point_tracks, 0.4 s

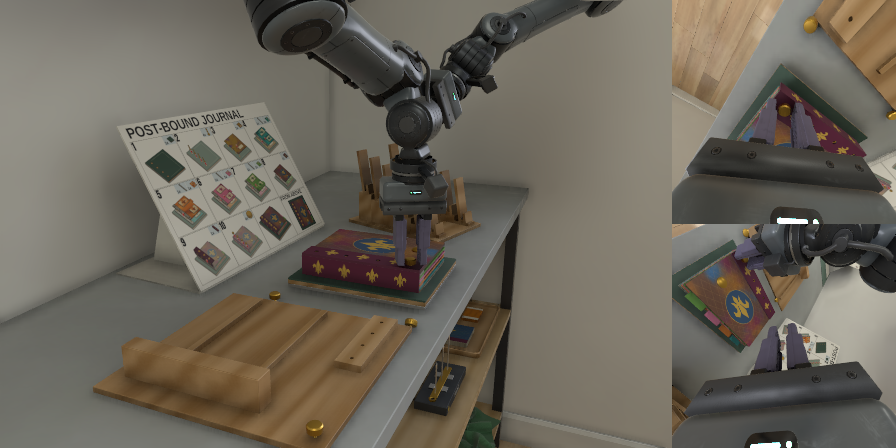R 130 -159 1058, -59 70 -41, -36 -68 -64, 13. L 117 49 948, 1 96 29, -100 3 -6, 24. Base. Camera 1220, -1 -96 -29
0: (444.9, 90.2, 1.106)
1: (412.0, 139.2, 1.068)
2: (406.6, 124.4, 1.047)
10: (411.9, 179.5, 0.913)
11: (396.0, 254.8, 0.947)
12: (423.7, 254.0, 0.949)
base: (0.000, 0.000, 0.000)

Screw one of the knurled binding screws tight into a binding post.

0: (444.8, 90.0, 1.106)
1: (411.9, 139.0, 1.068)
2: (406.5, 124.2, 1.047)
10: (411.8, 179.1, 0.912)
11: (403.6, 256.6, 0.937)
12: (415.3, 251.5, 0.959)
